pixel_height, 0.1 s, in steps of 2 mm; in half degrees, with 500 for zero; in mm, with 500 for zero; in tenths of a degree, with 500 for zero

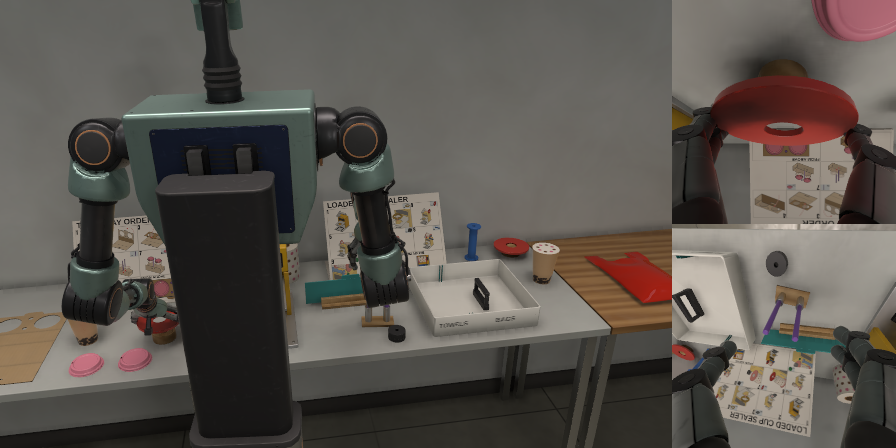R 86 740 1383, 12 94 31, -96 18 -19, 107, tips 0 -63 145, 12 62 147, -12 62 147. L -557 929 1375, -6 79 61, -100 -3 -7, 121, tips 0 70 145, 12 -70 147, -12 -67 147. Base. Camera 1760, -1 42 91, 100 3 0

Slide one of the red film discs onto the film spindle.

R374256510500500500501t500500500i500501500m500501500 L155319429495513511485t500466505i500522505m500536503 B500500500
